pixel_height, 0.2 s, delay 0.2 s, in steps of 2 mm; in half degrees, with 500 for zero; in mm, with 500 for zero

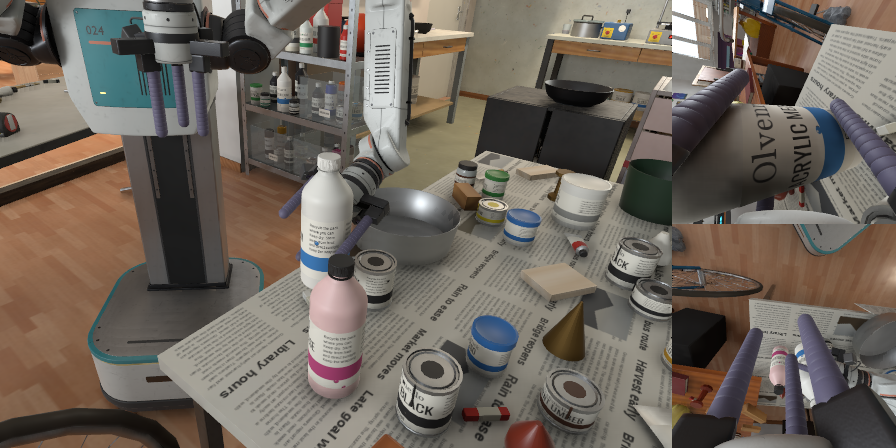R -223 188 632, -1 100 0, -27 0 96, 50. L -27 351 581, -54 37 -75, -22 80 55, 107. Camera 1157, 2 48 88, 100 -5 0

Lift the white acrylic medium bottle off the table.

R219142474499519499500 L253251383500523501491
